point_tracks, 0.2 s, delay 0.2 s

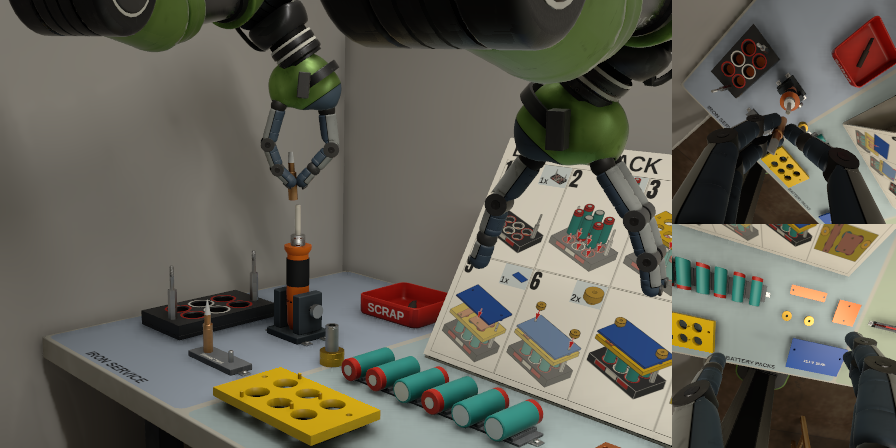R 192 32 746, 1 97 24, 87 11 -49, 126, tips 0 -75 146, 12 74 147, -12 74 147. L -50 -62 1130, -10 98 20, 100 10 1, 0, tips 0 8 145, 12 -11 147, -12 -7 146. Base. Camera 1178, 1 -98 -20
0: (569.8, 119.1, 0.717)
1: (480.7, 250.9, 0.781)
2: (653.3, 272.9, 0.710)
3: (0.000, -0.075, 0.146)
4: (0.012, 0.074, 0.147)
5: (-0.012, 0.074, 0.147)
10: (304.3, 80.2, 1.107)
11: (303.6, 175.6, 1.130)
12: (288.0, 174.0, 1.130)
13: (0.000, 0.008, 0.145)
14: (0.012, -0.011, 0.147)
15: (-0.012, -0.007, 0.146)
base: (0.000, 0.000, 0.000)

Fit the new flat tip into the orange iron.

0: (569.4, 118.9, 0.717)
1: (480.3, 250.8, 0.781)
2: (652.8, 272.7, 0.710)
10: (308.7, 78.6, 1.116)
11: (308.2, 173.3, 1.139)
12: (292.3, 171.8, 1.139)
13: (0.000, 0.006, 0.144)
14: (0.012, -0.007, 0.145)
15: (-0.012, -0.006, 0.145)
